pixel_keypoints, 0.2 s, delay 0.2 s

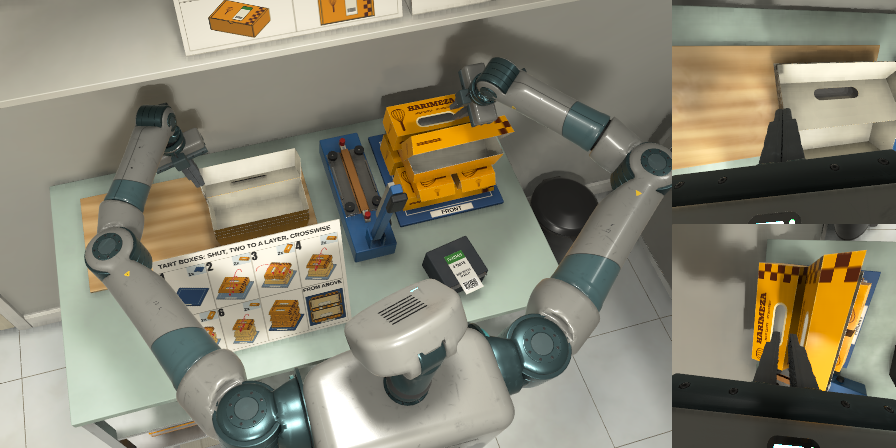R 292 -273 1615, -15 8 99, 23 97 -5, 14. L -345 -109 1674, 17 43 88, 91 -41 3, 0. Base. Camera 1578, 3 -48 -88

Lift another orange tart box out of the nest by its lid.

R640347508620353507624373508 L344396499366431499359436499 B500500500
